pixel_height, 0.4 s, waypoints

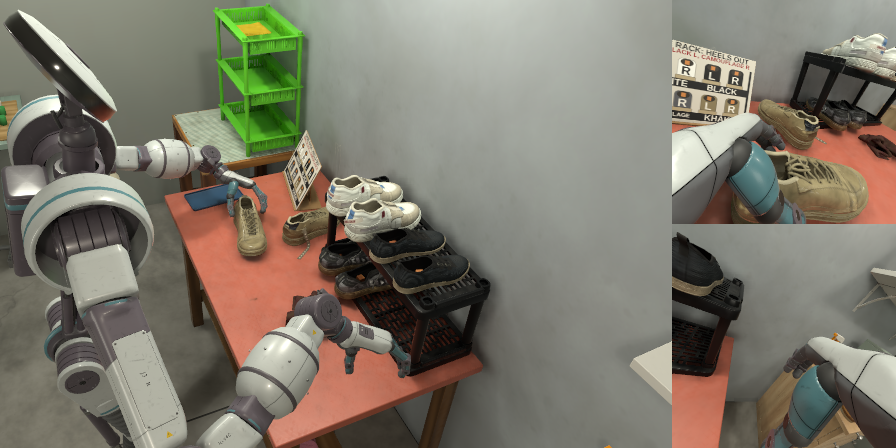R 175 1151 932, 17 99 0, 98 -17 -5, 108, tips 22 -7 153, 30 122 154, 6 122 154. L -249 1322 1792, 23 69 -69, -95 0 -31, 98, tips 22 1 153, 30 -117 155, 6 -117 155. Base. Camera 1399, 4 61 79, 100 -7 0

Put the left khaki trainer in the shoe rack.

R375366248500500500501t500500500i500500500m500500500 L248215061500500500486t500493500i500507500m500508500 B500500500
